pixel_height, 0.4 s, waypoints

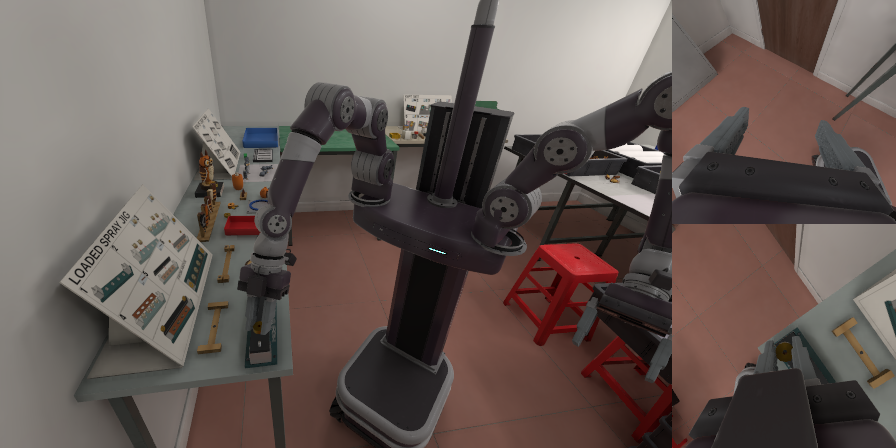R -141 533 472, -12 91 -40, -96 -1 27, 24. L 514 469 370, -53 67 -53, -61 13 78, 94. Base. Camera 650, 2 51 86, 100 -4 0

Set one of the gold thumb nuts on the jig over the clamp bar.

R258326115500499500476 L611354182 B500500500
